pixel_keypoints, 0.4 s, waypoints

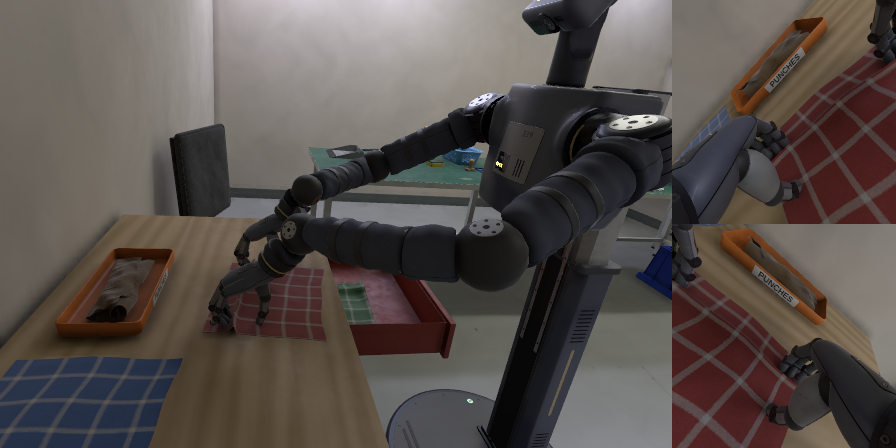R -187 104 981, -10 93 36, -99 -4 -16, 47, tips 15 15 124, 21 77 126, 4 76 125, -13 77 122, -27 79 109. L -181 180 782, -10 93 36, 99 12 -3, 48, tips 15 -14 125, 21 -77 126, 4 -76 125, -13 -75 121, -28 -89 109. Base. Camera 1279, 9 -93 -36

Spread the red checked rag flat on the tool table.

R424494501434562500411562502t500506500i500491500m500493500r500491500l500493500 L408555500420640500393634500t500494500i500509500m500508500r500508500l500499500 B500500500
